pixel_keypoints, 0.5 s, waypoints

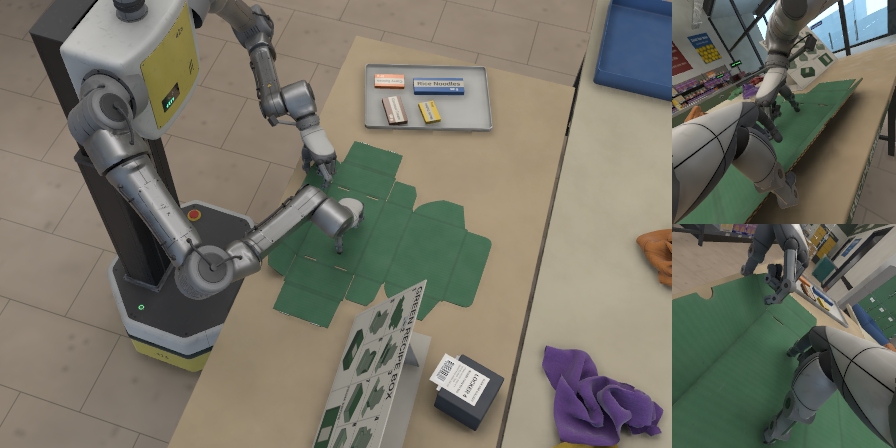R 26 14 2028, 4 56 83, 36 -78 51, 78, tips 8 -14 131, 16 112 134, 6 47 80, -10 44 71. L -53 -113 2071, -3 80 59, -59 -49 64, 32, tips 14 -16 123, 16 -83 124, 7 -47 80, -11 -43 72. Base. Camera 1713, 1 -55 -83

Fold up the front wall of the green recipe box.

R506473508502531508512495505t501509502i503491503m500500500r500500500 L504384484502432488514441493t501497499i500500500m500500500r499500500 B500500500
